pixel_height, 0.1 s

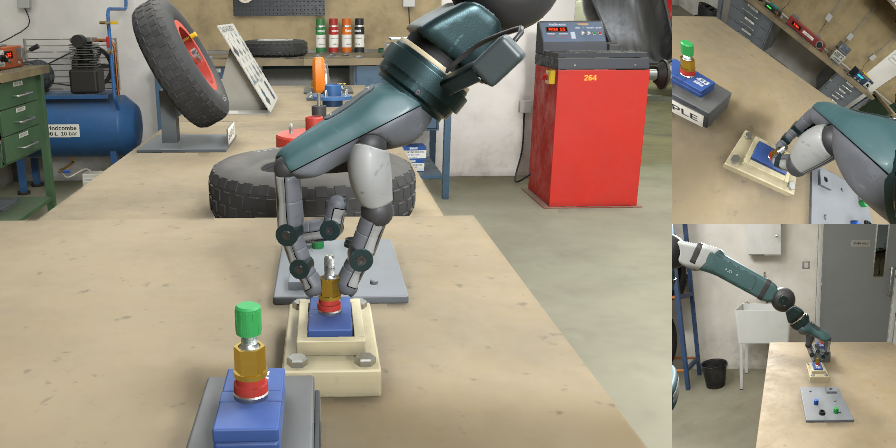R -6 178 509, -2 99 -13, -99 0 12, 0, tips 12 35 124, 16 57 125, 7 43 69. Camera 240, 0 26 96, 100 1 0

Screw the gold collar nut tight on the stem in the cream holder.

R329279059483522504501t506515496i502487495m500500498
